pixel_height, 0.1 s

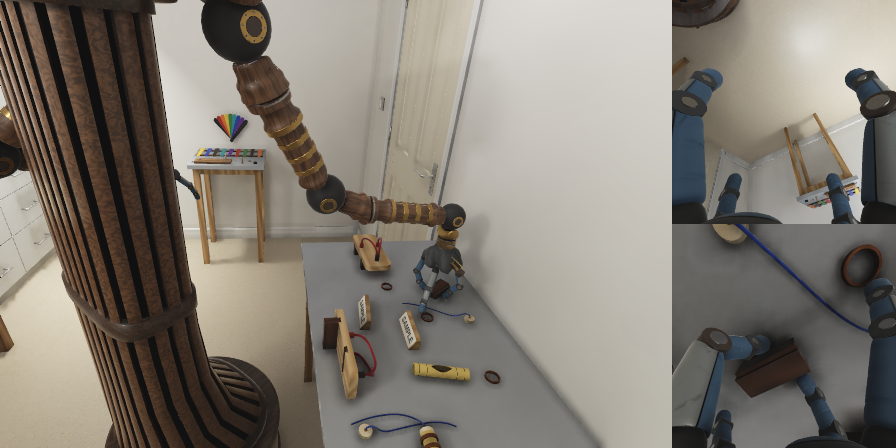R 390 739 1000, 0 100 0, -84 0 54, 57, tips 0 -39 178, 129 0 170, 0 38 178, -132 0 169. L -628 593 1292, -7 94 34, -91 8 -41, 195, tips 0 110 179, 110 0 179, 0 -110 179, -110 0 179. Base. Camera 757, 3 45 89, 100 -6 0

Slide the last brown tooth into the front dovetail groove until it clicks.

R432289019500523500503t500498501i515500489m500502501r491500493 L167200164 B500500500
